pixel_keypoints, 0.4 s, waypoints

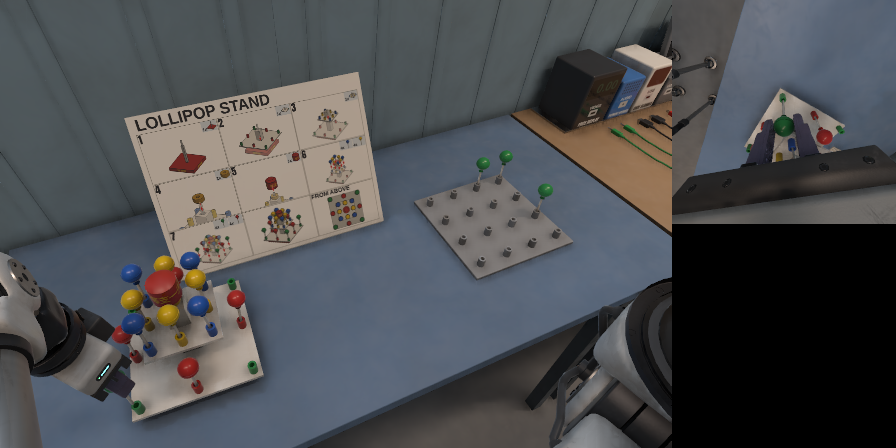R -279 195 523, 6 59 80, -91 -30 28, 27. Base. Camera 636, -2 -70 -72

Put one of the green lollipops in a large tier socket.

R222679510291741508266722506 B500500500
